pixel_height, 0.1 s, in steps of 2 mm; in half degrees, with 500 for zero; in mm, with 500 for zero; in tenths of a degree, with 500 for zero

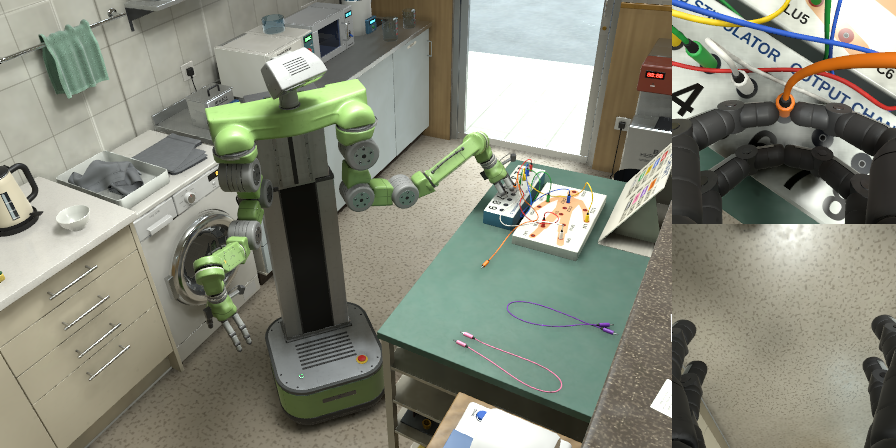R -445 1293 1307, 3 100 3, 71 0 -71, 126, tips 18 -74 147, 18 74 147, -18 74 147, -18 -74 147. L 532 1239 1883, 53 85 -1, -2 0 -100, 6, tips 19 11 130, 18 -11 130, -18 -5 132, -18 6 132. Base. Camera 2111, -5 57 82, 100 9 0

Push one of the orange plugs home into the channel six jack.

R228332409t500500500i500500500m500500500r500500500 L509191436500500500494t500498499i502504499m500508496r500493497 B500500500
